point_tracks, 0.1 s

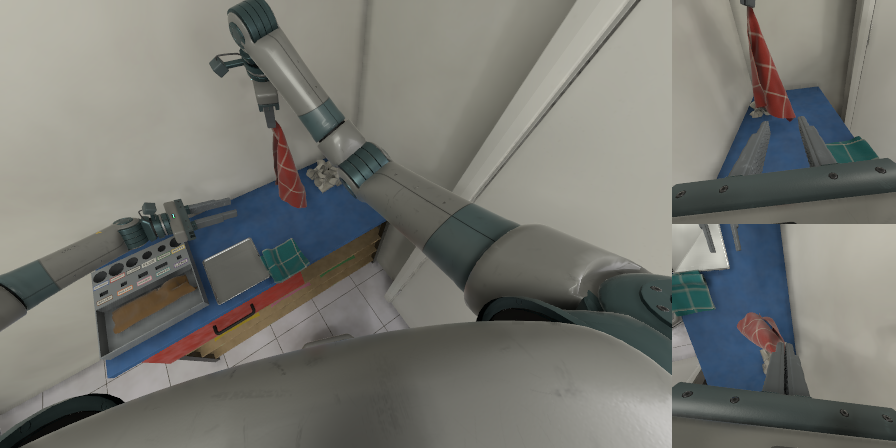R -187 -293 681, -14 27 95, -25 -94 23, 2. L -342 -53 765, 80 -30 52, 56 70 -45, 47. Base. Head -12 58. Camera 1607, 0 -53 -85
0: (263.7, 87.0, 0.567)
1: (270.5, 124.2, 0.679)
2: (269.1, 117.7, 0.684)
10: (186.9, 217.5, 0.702)
11: (232.6, 213.7, 0.750)
12: (225.2, 199.8, 0.780)
base: (0.000, 0.000, 0.000)
head: (-0.210, 1.014)

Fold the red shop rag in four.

0: (263.7, 86.9, 0.567)
1: (270.5, 123.9, 0.679)
2: (269.2, 118.0, 0.683)
10: (187.0, 217.5, 0.702)
11: (232.6, 213.6, 0.750)
12: (225.2, 199.8, 0.780)
